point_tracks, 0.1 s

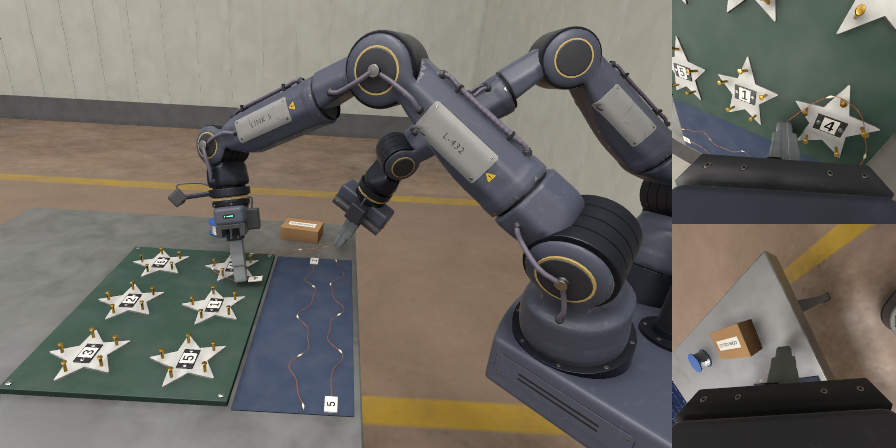R 11 34 919, -45 71 54, 77 61 -16, 0. L -167 88 762, 10 99 11, -12 -9 99, 0. Camera 1277, 5 -91 -41
0: (368.5, 196.7, 0.854)
1: (336.8, 236.1, 0.921)
2: (344.1, 242.0, 0.918)
10: (230.7, 205.1, 0.749)
11: (240.1, 272.2, 0.772)
12: (239.0, 274.6, 0.752)

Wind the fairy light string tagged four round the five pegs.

0: (365.2, 197.1, 0.852)
1: (333.6, 236.5, 0.919)
2: (341.0, 242.4, 0.916)
10: (232.0, 205.3, 0.752)
11: (245.5, 271.0, 0.778)
12: (246.3, 273.3, 0.759)
